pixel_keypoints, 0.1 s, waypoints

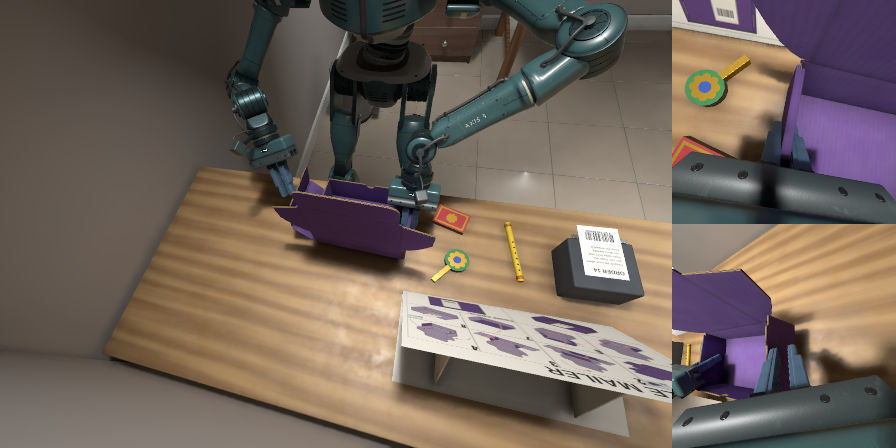R -117 -82 747, 34 88 33, -88 17 45, 13. L 178 13 755, -1 84 55, -95 -18 27, 9. Base. Camera 726, -13 -47 -88

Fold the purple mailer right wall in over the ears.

R449378464473451473454455480 L576441504567506502576508504 B500500500
